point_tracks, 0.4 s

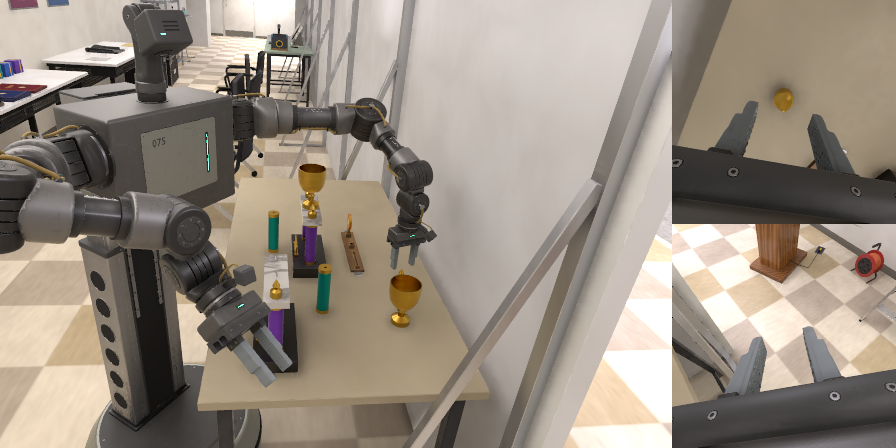R -93 221 701, 65 75 -12, -38 18 -91, 40. L 204 119 1409, -7 89 45, -90 14 -42, 55. Base. Camera 786, 7 -89 -45
0: (225.1, 307.0, 0.715)
1: (283.4, 359.2, 0.728)
2: (263.5, 377.7, 0.673)
10: (407.3, 227.0, 1.355)
11: (391.4, 264.0, 1.393)
12: (411.9, 259.7, 1.424)
base: (0.000, 0.000, 0.000)

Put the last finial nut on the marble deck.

0: (225.2, 307.2, 0.715)
1: (283.5, 359.3, 0.728)
2: (263.6, 377.9, 0.673)
10: (405.8, 236.4, 1.369)
11: (390.2, 272.7, 1.407)
12: (410.4, 268.3, 1.438)
